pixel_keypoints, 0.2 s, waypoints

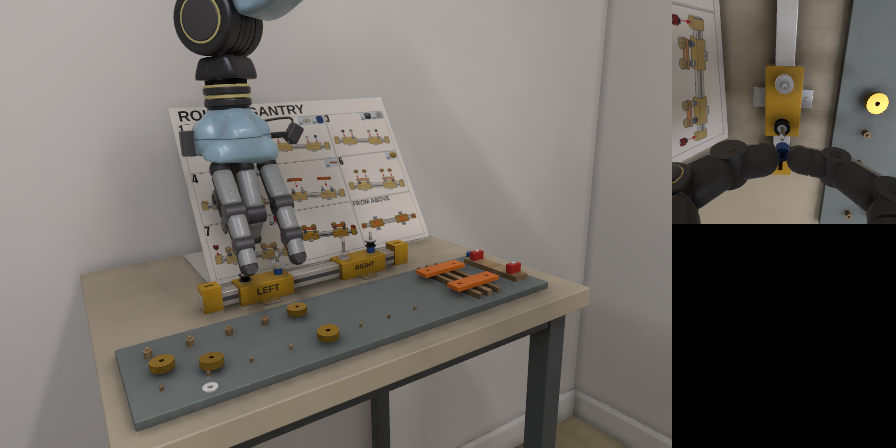R -128 23 661, 5 97 25, 49 19 -85, 5, tips 0 -16 158, 30 112 167, 0 12 160, -30 111 168. Camera 272, -5 -97 -26

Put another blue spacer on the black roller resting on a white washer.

R398399501404527499409532505t500502500i500500500m500498499r500500499
